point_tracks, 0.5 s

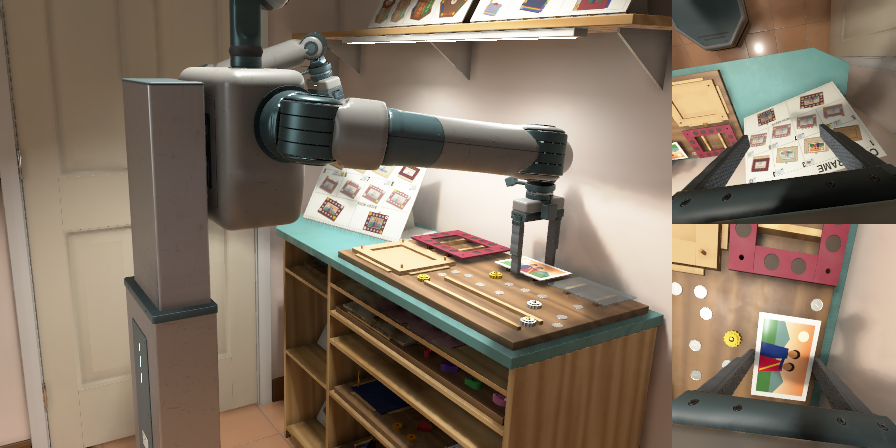R 485 99 1572, -1 97 25, 87 -11 48, 105. L 0 -274 1910, 25 89 38, -49 -22 84, 128. Base. Camera 524, 2 -97 -25
0: (536.5, 215.7, 1.542)
1: (513.3, 266.7, 1.542)
2: (549.9, 259.5, 1.602)
10: (324.7, 92.4, 1.865)
11: (323.1, 128.9, 1.972)
12: (347.4, 133.9, 1.847)
base: (0.000, 0.000, 0.000)

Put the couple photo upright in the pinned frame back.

0: (532.2, 205.7, 1.541)
1: (509.6, 256.6, 1.542)
2: (545.3, 250.1, 1.600)
